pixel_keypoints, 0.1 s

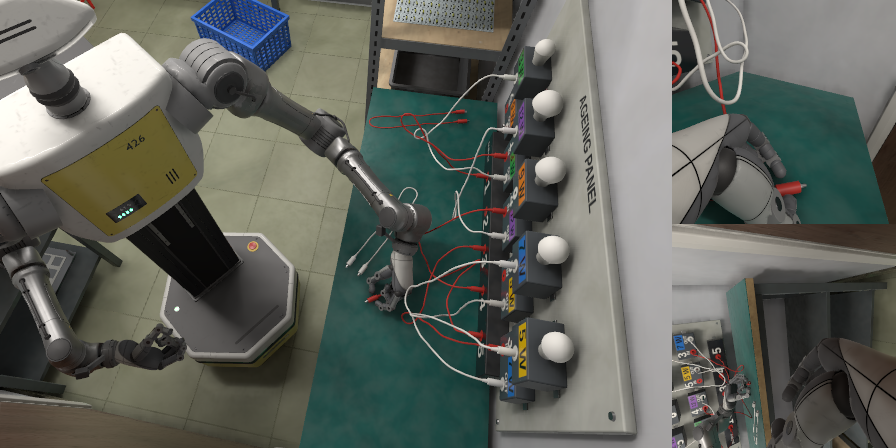R -383 267 995, 77 -64 -5, 60 68 43, 10, tips 17 32 122, 18 70 123, 7 47 80, -11 43 71. L 99 193 1084, -60 57 56, -39 -82 42, 11, tips 17 -32 122, 18 -70 124, 7 -47 80, -11 -44 71. Base. Camera 1868, -2 -45 -90

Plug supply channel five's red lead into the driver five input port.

R304710500336658500346669500t500500500i500500500m500500500r500501500 L568575506533599507540619504t500500500i500500499m500500500r500500500 B500500500
